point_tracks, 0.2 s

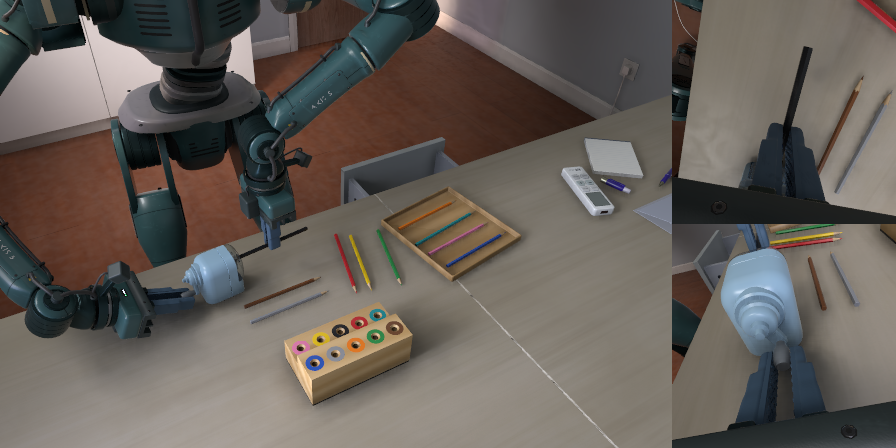R -257 127 981, 76 -1 65, 54 56 -63, 13. L -114 28 1034, 1 76 65, 55 54 -64, 5. Base. Camera 762, 0 -76 -65
0: (111.4, 304.7, 0.903)
1: (179.3, 291.6, 0.992)
2: (186.8, 304.1, 0.971)
10: (265.3, 184.6, 0.957)
11: (274.6, 242.8, 1.026)
12: (267.8, 234.9, 1.042)
base: (0.000, 0.000, 0.000)

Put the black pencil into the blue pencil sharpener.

0: (111.3, 304.7, 0.903)
1: (179.4, 291.8, 0.991)
2: (186.5, 303.9, 0.971)
10: (254.7, 188.5, 0.949)
11: (264.0, 246.0, 1.020)
12: (258.7, 239.7, 1.033)
